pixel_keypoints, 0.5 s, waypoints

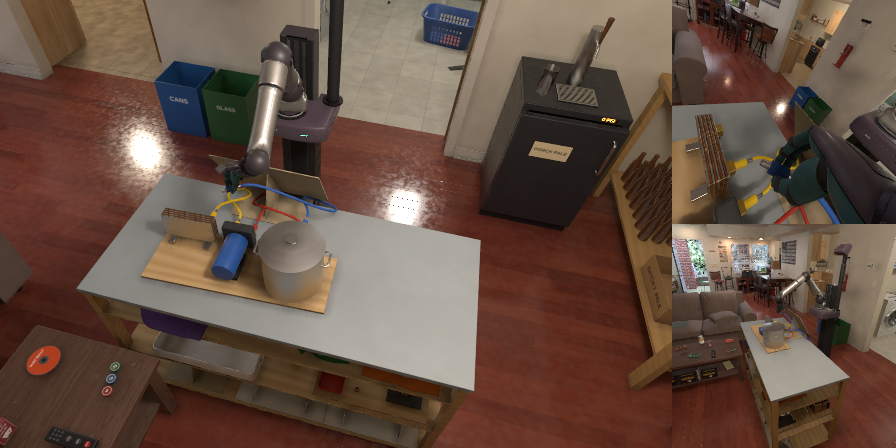R -363 -127 1536, -29 67 68, -45 -72 52, 15, tips 16 32 124, 23 62 125, 7 62 125, -10 43 56, -22 42 51. Base. Camera 1325, 4 -66 -75

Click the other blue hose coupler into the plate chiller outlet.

R400404500396447502394441497t503530487i498484495m499486494r500499500l500500500 B498382501
